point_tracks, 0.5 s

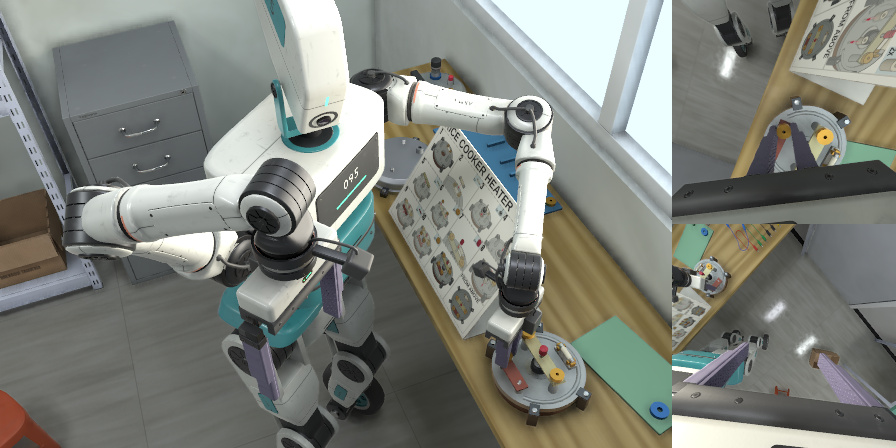R -42 152 895, 6 69 72, -54 63 -56, 128. L 334 257 1415, 6 68 73, 62 -60 51, 25. Base. Camera 1299, -6 -69 -72
0: (291.1, 284.6, 0.808)
1: (333.2, 303.9, 0.936)
2: (265.7, 390.6, 0.854)
10: (512.7, 317.9, 1.328)
11: (510.9, 346.1, 1.426)
12: (499.5, 361.7, 1.404)
base: (0.000, 0.000, 0.000)

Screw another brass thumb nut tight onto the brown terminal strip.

0: (291.1, 284.8, 0.808)
1: (333.3, 304.0, 0.936)
2: (265.8, 390.8, 0.853)
10: (511.6, 318.4, 1.327)
11: (515.4, 355.7, 1.411)
12: (494.2, 352.9, 1.418)
